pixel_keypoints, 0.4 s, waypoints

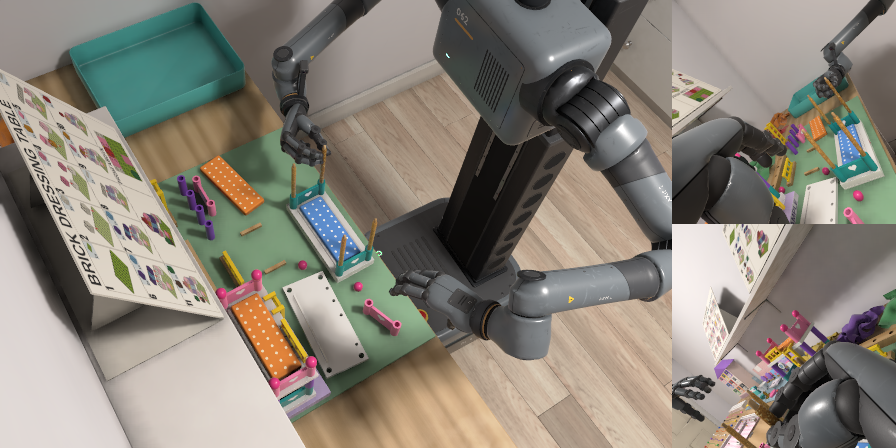R -33 -152 1517, 73 62 -28, -67 59 -45, 4, tips 16 37 124, 24 58 124, 6 57 125, -14 42 57. L 168 139 1282, -33 28 90, 71 70 5, 96, tips 17 13 122, 29 -106 123, 6 -107 125, -18 -107 121. Base. Camera 1415, 6 -50 -86

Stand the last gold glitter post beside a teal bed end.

R444347503487392502481398504t502520493i499491497m500488494r500499501 L624594500
